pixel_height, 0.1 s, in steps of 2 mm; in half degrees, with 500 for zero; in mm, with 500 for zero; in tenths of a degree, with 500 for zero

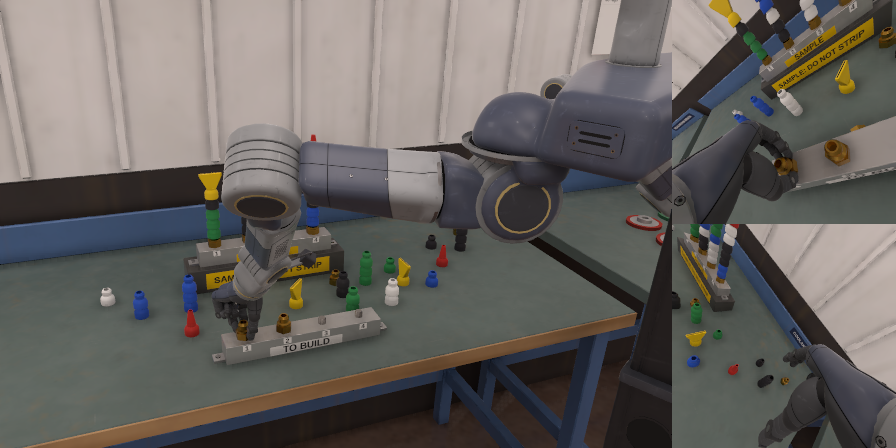R 400 449 1372, 0 100 0, -74 0 67, 96, tips 15 -12 123, 24 105 124, 6 106 125, -10 40 66, -21 39 60. L -161 647 974, -1 100 2, 57 2 -82, 20, tips 17 -29 124, 23 -62 125, 5 -64 125, -9 -41 57, -21 -41 52. Base. Camera 1555, 1 40 92, 100 -2 0

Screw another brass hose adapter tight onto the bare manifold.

R496170553500500500500t500500500i500500500m500500500r500500500l500500500 L241327454500508500485t496479493i499507498m500510496r499499499l500499499 B500500500
